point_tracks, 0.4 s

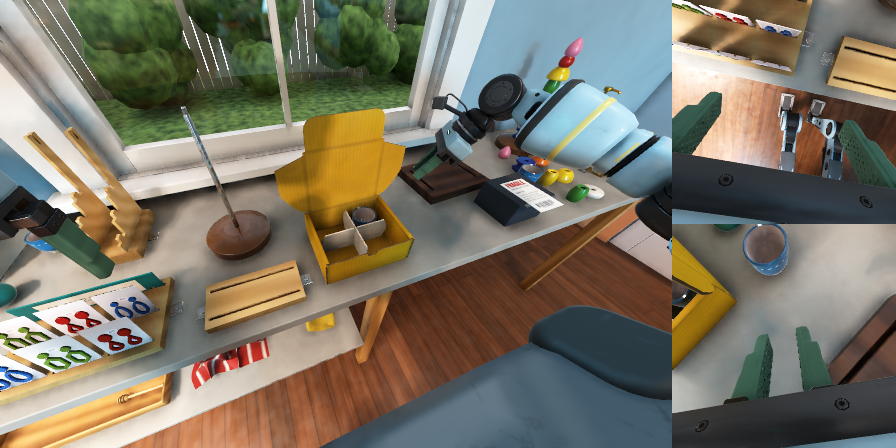R 212 -136 574, -54 51 68, 23 -68 70, 24. L -316 61 232, 0 70 72, 94 -25 24, 110. Base. Head -20 46. Camera 423, 0 -70 -72
0: (460.6, 133.4, 0.493)
1: (418.0, 174.3, 0.559)
2: (417.6, 165.6, 0.589)
10: (-150.3, 187.5, 0.146)
11: (104.4, 263.3, 0.247)
12: (-55.5, 302.3, 0.216)
base: (0.000, 0.000, 0.000)
head: (-0.351, 0.799)

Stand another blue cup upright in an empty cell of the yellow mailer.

0: (438.4, 127.8, 0.544)
1: (403.6, 168.4, 0.600)
2: (400.4, 160.0, 0.630)
10: (-150.5, 187.5, 0.146)
11: (104.2, 263.3, 0.247)
12: (-55.5, 302.4, 0.216)
head: (-0.349, 0.799)
